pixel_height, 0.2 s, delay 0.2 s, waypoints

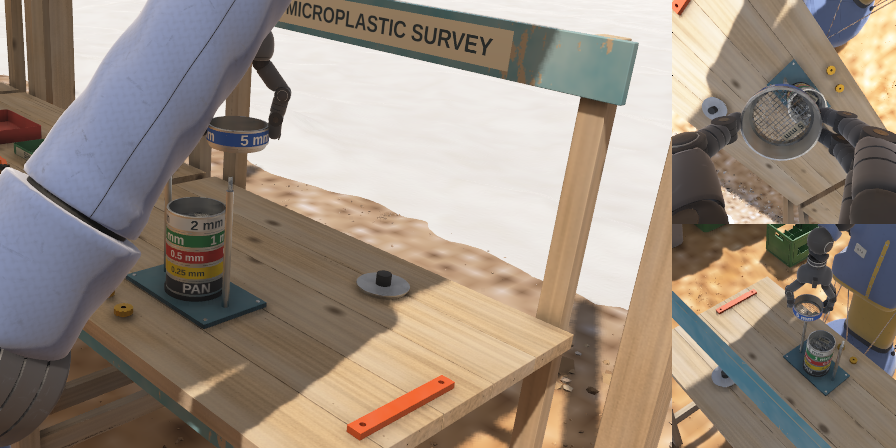R -137 325 1267, 0 100 0, -100 0 -1, 96, tips 0 -64 176, 15 54 178, -15 55 178. Base. Camera 652, 3 36 93, 100 -9 0

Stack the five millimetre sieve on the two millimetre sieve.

R206147277500500501485t500512500i500489499m500489499 B500499500
